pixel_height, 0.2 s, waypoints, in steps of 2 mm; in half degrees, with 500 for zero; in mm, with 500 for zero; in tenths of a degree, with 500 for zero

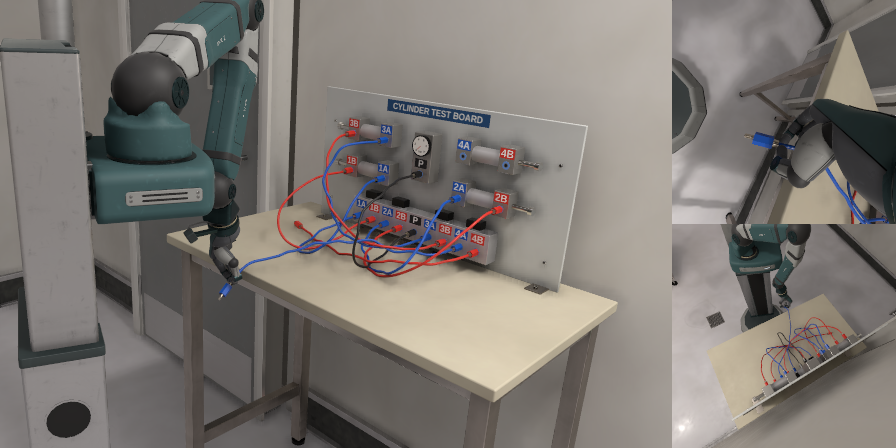R -188 562 1269, 45 88 -17, -41 37 84, 0, tips 18 35 106, 19 51 108, 7 45 63. Base. Camera 1396, 2 31 95, 100 -5 0

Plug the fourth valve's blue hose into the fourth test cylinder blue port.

R238273429494509505500t501512494i503487491m500500500 B500500500
